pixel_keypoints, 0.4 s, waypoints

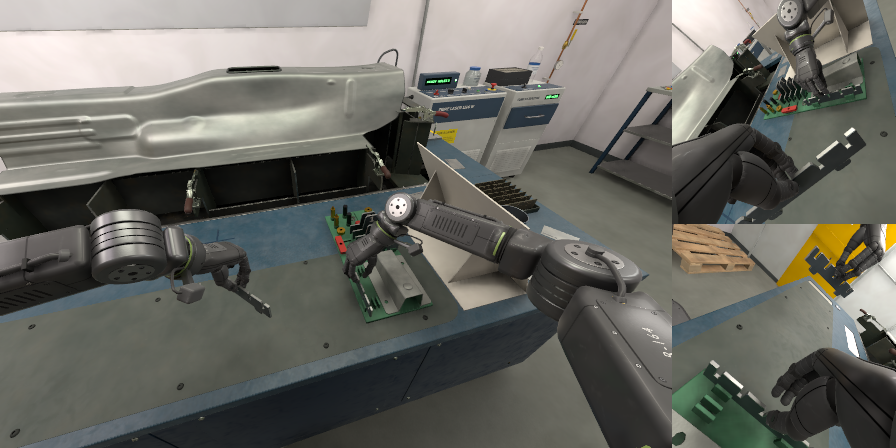R 60 129 633, 0 77 64, -96 18 -21, 13, tips 12 27 104, 20 52 105, 5 52 105, -8 34 56, -18 33 50. L -184 112 472, 0 77 64, -51 55 -66, 0, tips 12 -33 104, 20 -44 105, 6 -45 106, -8 -36 47, -18 -35 43. Base. Head 0 40. Camera 1328, 0 -76 -65

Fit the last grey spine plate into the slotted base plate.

R526536525530581524515587522t500500501i500500500m500500500r500499500l500499500 L381517497t499485494i498506498m499508496r500500500l500500500 B500500500 E501500
